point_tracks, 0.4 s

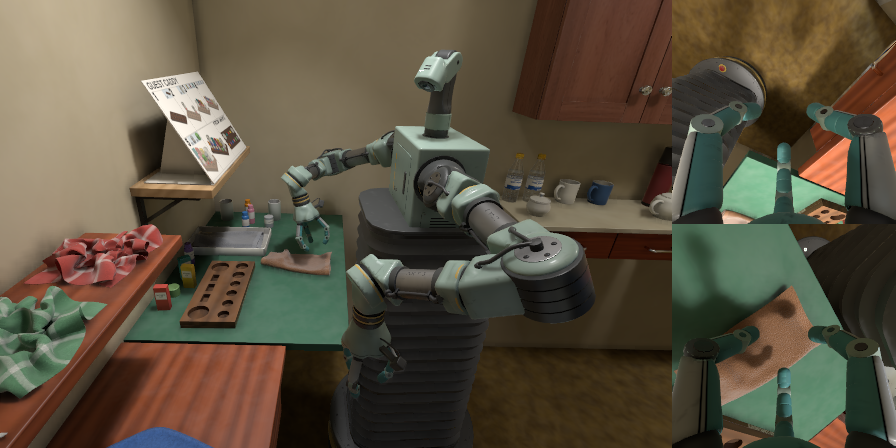R -80 66 1328, 25 91 32, 36 22 -91, 63, tips 0 -40 147, 34 20 147, -34 20 147. L 55 315 761, -3 90 43, -44 37 -82, 60, tips 0 38 146, 33 -19 146, -33 -19 146. Base. Camera 1511, 4 -90 -43
0: (303.6, 210.5, 1.289)
1: (309.4, 238.4, 1.366)
2: (316.4, 244.6, 1.290)
3: (0.000, -0.040, 0.147)
4: (0.034, 0.020, 0.147)
5: (-0.034, 0.020, 0.147)
10: (366.0, 330.6, 0.710)
11: (354.2, 390.4, 0.728)
12: (369.0, 362.8, 0.794)
13: (0.000, 0.038, 0.146)
14: (0.033, -0.019, 0.146)
15: (-0.033, -0.019, 0.146)
base: (0.000, 0.000, 0.000)

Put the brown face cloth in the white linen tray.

0: (317.2, 216.0, 1.289)
1: (324.4, 242.0, 1.370)
2: (334.9, 247.6, 1.297)
5: (-0.034, 0.019, 0.146)
10: (365.9, 330.6, 0.710)
11: (354.1, 390.5, 0.729)
12: (368.9, 362.9, 0.794)
